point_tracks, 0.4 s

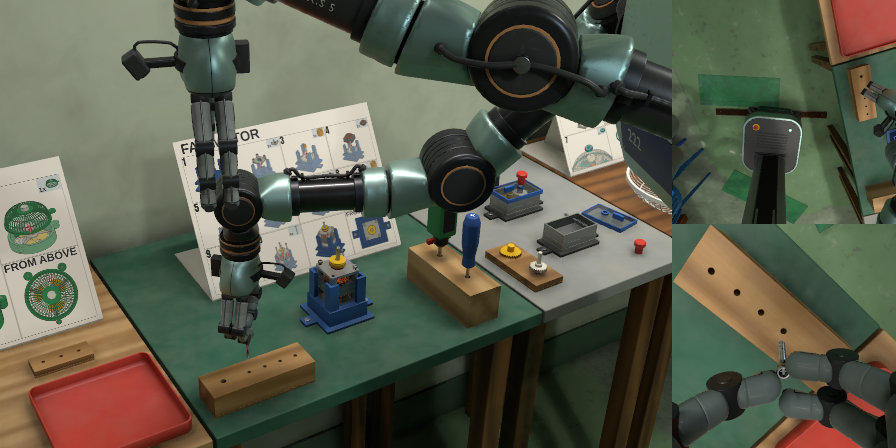R -143 169 1417, -1 87 49, -25 47 -84, 0, tips 0 -10 130, 12 9 131, -12 4 129. L -131 -65 970, -2 86 51, -21 -50 84, 126, tips 0 75 145, 12 -74 147, -12 -74 147. Base. Camera 964, 1 -87 -49
0: (240.1, 266.5, 1.358)
1: (245.4, 328.2, 1.425)
2: (241.0, 335.6, 1.408)
3: (0.000, -0.010, 0.130)
4: (0.012, 0.009, 0.131)
5: (-0.012, 0.004, 0.129)
10: (206.1, 54.2, 0.910)
11: (205.4, 133.4, 1.032)
12: (218.7, 194.4, 0.909)
13: (0.000, 0.075, 0.145)
14: (0.012, -0.074, 0.147)
15: (-0.012, -0.074, 0.147)
base: (0.000, 0.000, 0.000)

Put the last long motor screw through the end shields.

0: (240.2, 264.9, 1.356)
1: (245.5, 326.7, 1.424)
2: (241.1, 334.1, 1.407)
3: (0.000, -0.006, 0.127)
4: (0.012, 0.004, 0.128)
10: (208.7, 51.2, 0.908)
11: (207.5, 130.9, 1.030)
12: (220.8, 191.6, 0.907)
